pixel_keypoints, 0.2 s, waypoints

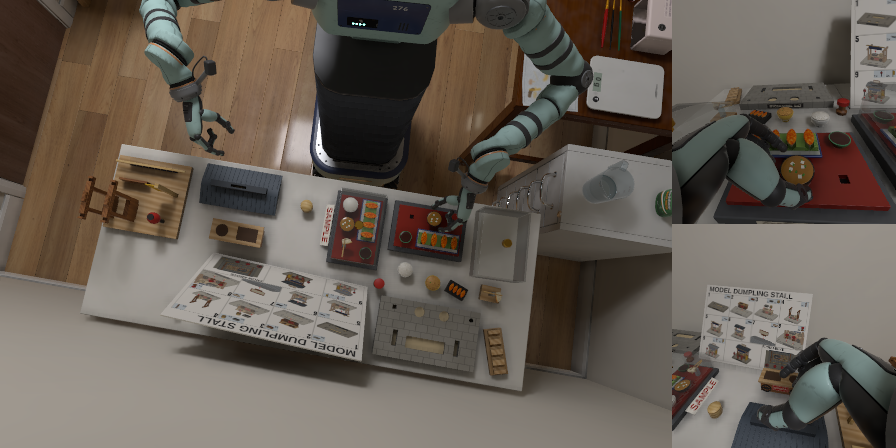R -245 -182 973, 62 34 70, -36 92 -13, 26, tips 13 12 104, 12 66 105, 5 36 62. L 265 -16 1141, -63 27 73, -25 -96 14, 31, tips 13 -9 104, 12 -69 105, 6 -37 61. Base. Camera 1184, 0 -14 -99

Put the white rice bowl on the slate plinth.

R341333500394359500383391499t500500500i500500500m500500500 L641481482597484484604518483t500500500i500500500m500500500 B500500500
